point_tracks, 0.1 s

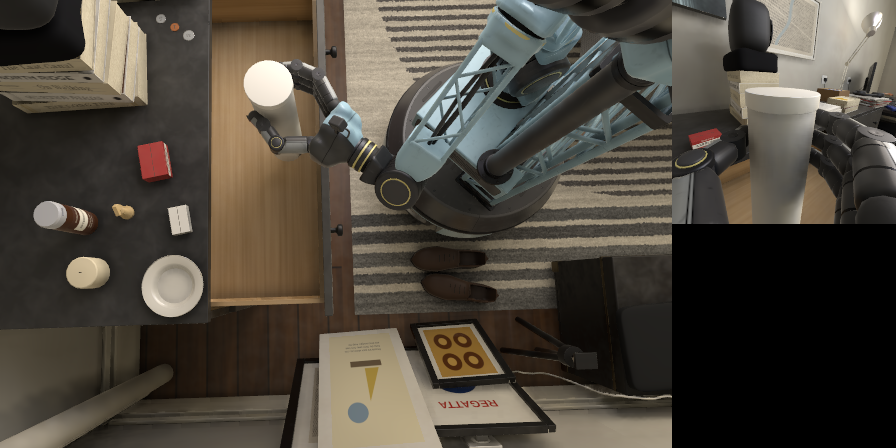R -110 -231 805, -83 -56 4, 56 -82 12, 70, tips 0 -52 175, 30 41 178, 0 41 178, -30 41 178. Camera 1698, 0 -13 -99
0: (328.9, 132.6, 0.801)
1: (260.2, 115.9, 0.800)
2: (288.6, 77.1, 0.810)
3: (0.000, -0.052, 0.175)
4: (0.030, 0.041, 0.178)
5: (0.000, 0.041, 0.178)
6: (-0.030, 0.041, 0.178)

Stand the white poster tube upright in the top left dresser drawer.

0: (331.3, 138.2, 0.825)
1: (267.5, 117.7, 0.827)
2: (291.3, 86.5, 0.835)
3: (0.000, -0.019, 0.169)
4: (0.030, 0.022, 0.174)
5: (0.000, 0.022, 0.174)
6: (-0.030, 0.023, 0.174)
